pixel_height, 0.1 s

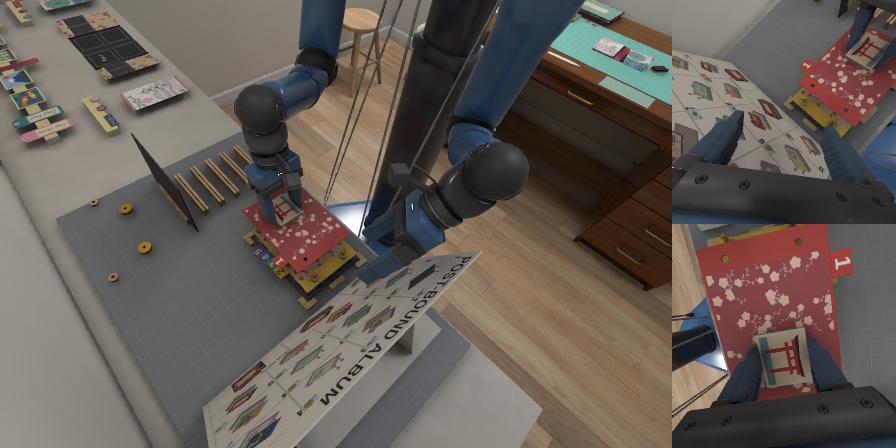R -64 565 422, 14 98 -15, -74 0 -68, 55. L 94 472 271, -63 76 -14, 18 32 93, 94. Base. Camera 670, 7 82 57, 100 -8 0

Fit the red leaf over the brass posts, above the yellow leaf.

R285210104500500500494 L369251197500500500500 B500500500
